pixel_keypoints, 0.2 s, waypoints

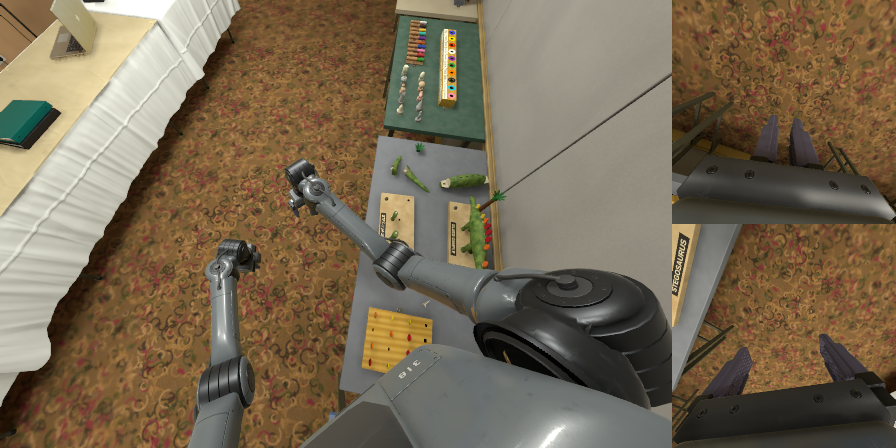R -101 -66 830, 0 36 93, -83 52 -20, 94. L -318 156 890, 0 35 94, -7 -93 35, 20. Base. Camera 995, 0 -36 -93

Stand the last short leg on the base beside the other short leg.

R468448500485460500459484500 L408547500420550500419564500 B498520539
